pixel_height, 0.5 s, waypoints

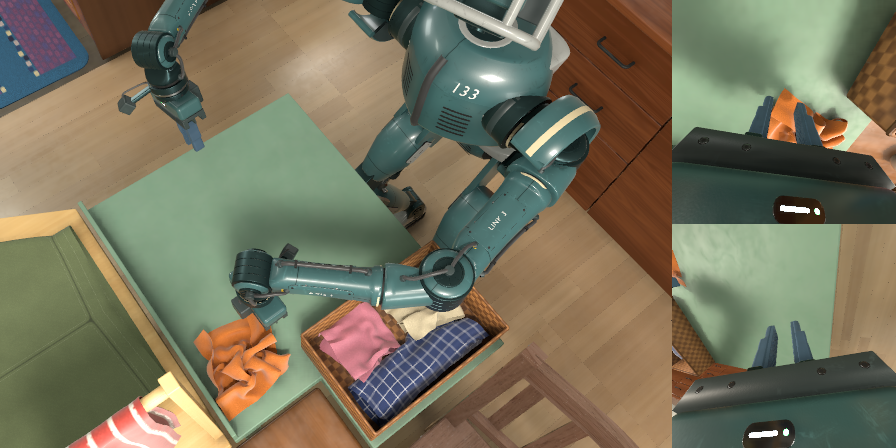R -231 1092 677, 20 94 -27, -63 34 70, 20. L -90 1176 360, 0 100 1, 61 1 -79, 30. Base. Camera 1212, 4 91 42, 100 -4 0

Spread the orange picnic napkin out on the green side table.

L261313012
